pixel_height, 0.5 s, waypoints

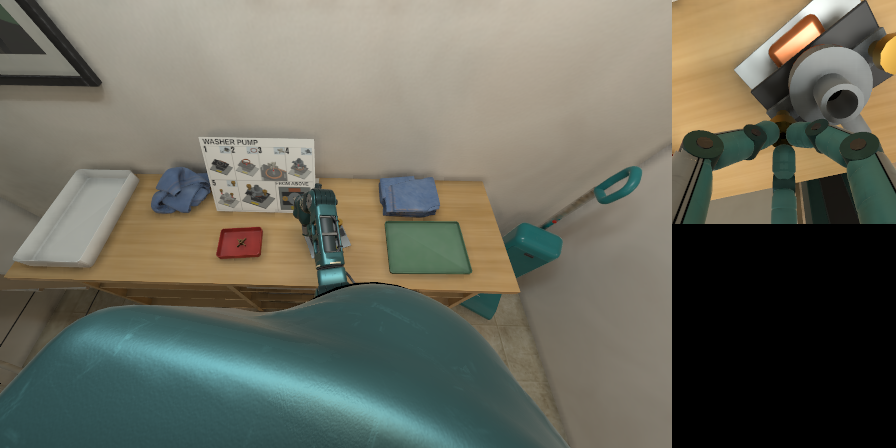R -86 767 430, 0 100 -1, 68 -1 -74, 8, tips 0 -13 152, 10 6 151, -11 6 152. Base. Camera 885, 0 86 50, 100 0 0

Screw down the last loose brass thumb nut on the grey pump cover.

R311226123501497500504t500500500i504502503m498501503 B500500500
